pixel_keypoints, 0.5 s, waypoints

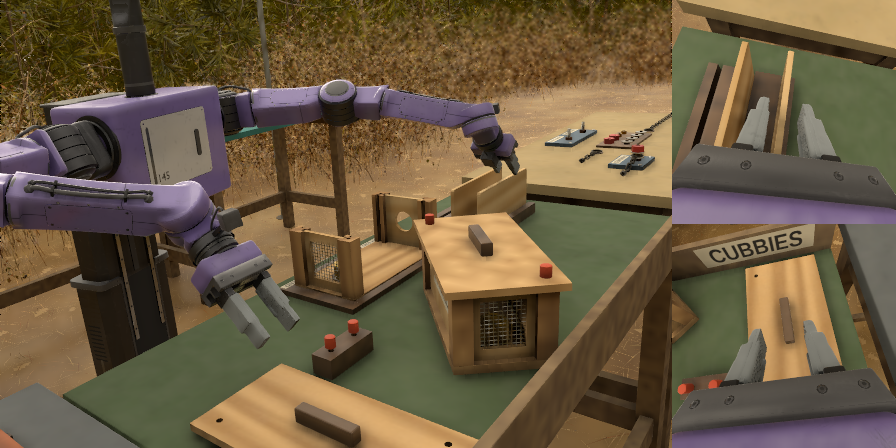R -83 138 815, 63 73 -26, -63 28 -72, 46. L 429 -143 1538, 51 44 74, 77 14 -62, 36. Base. Camera 528, -8 -95 -31

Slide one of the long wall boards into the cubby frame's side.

R386552500454638500420668500 L651405506677442505656439505 B500500500
